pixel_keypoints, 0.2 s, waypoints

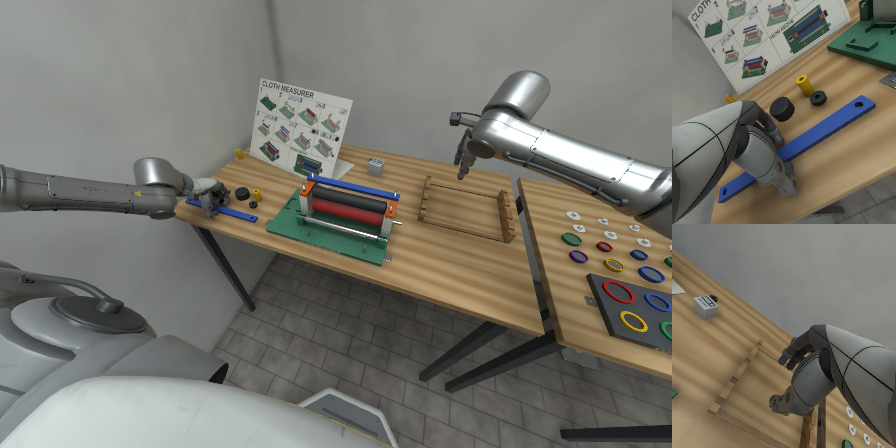R 340 -154 633, 0 68 73, 35 -69 64, 50, tips 13 18 134, 25 84 135, 6 84 135, -11 84 131. L -386 -49 780, 0 68 74, -34 69 -64, 18, tips 16 -26 122, 17 -75 123, 7 -47 80, -11 -44 71. Base. Camera 542, 0 -68 -73

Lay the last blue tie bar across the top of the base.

R643349500623424504623406496t500499500i500500500m500500500r500500500 L370436503382483506388475498t501495500i501504500m500500500r500500500 B500500500
